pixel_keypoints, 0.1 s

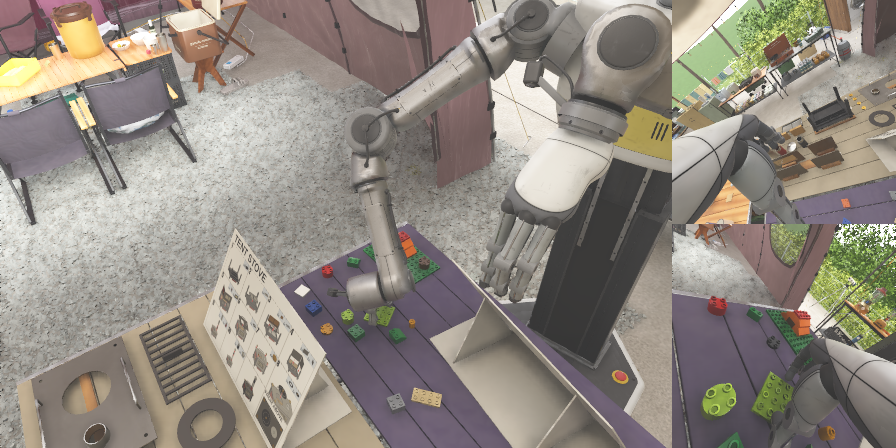R 111 221 1294, 9 73 68, 40 -65 65, 30, tips 14 18 125, 16 83 125, 7 47 79, -11 43 70. L 218 31 589, 8 74 67, 68 -53 51, 104, tips 9 10 133, 25 -112 135, 7 -113 135, -11 -113 131. Base. Camera 1057, -7 -74 -67

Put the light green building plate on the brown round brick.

R540584504539639505545620501t500501499i500498500m500500500r499500500 L703414500 B500500500
